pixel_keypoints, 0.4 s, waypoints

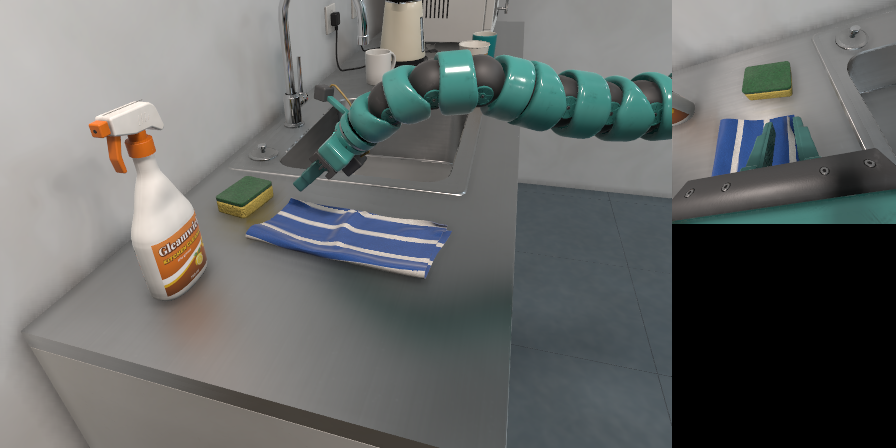R -54 -80 826, -63 47 62, 36 -53 77, 26. Camera 1350, -5 -84 -55

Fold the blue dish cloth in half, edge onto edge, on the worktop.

R607358397550438407557420411
